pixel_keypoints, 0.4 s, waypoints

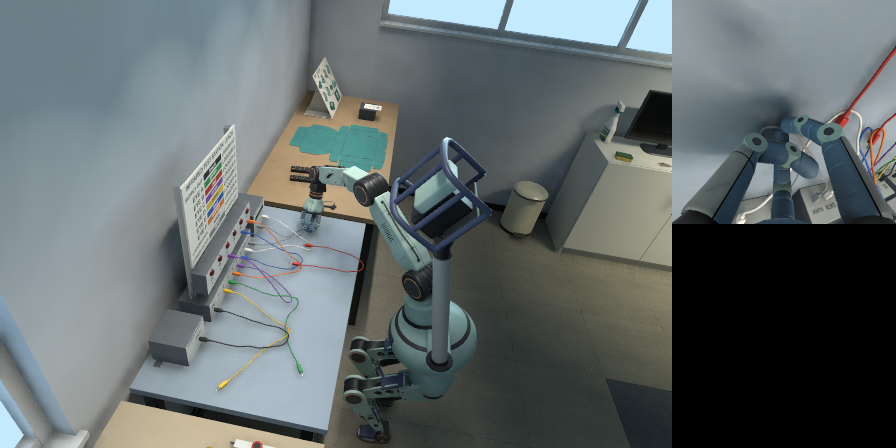R -117 25 1948, -19 93 30, -25 25 -93, 11, tips 0 26 104, 7 0 143, -7 0 143. Base. Camera 1236, 10 -79 -61

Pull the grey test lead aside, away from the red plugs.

R478469502473506499472507505t500501500i490499495m508499496
